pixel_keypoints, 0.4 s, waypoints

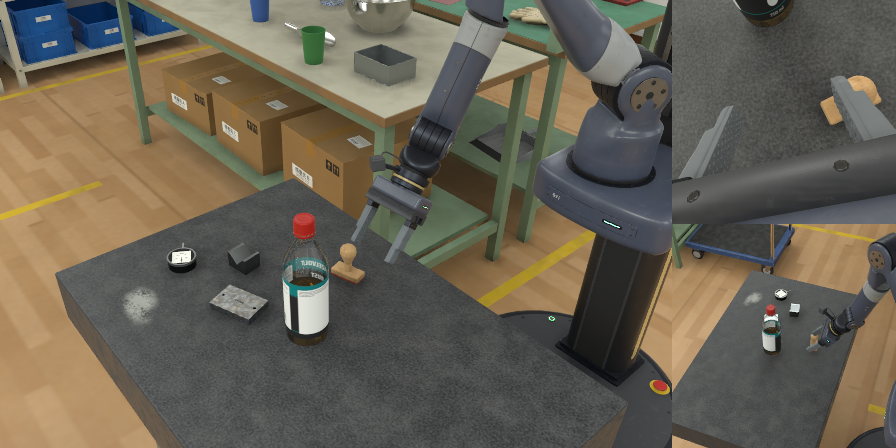R 70 41 1215, -46 88 9, -68 -42 60, 75. Camera 830, 0 -82 -57

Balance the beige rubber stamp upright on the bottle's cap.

R545456533527553538498519538
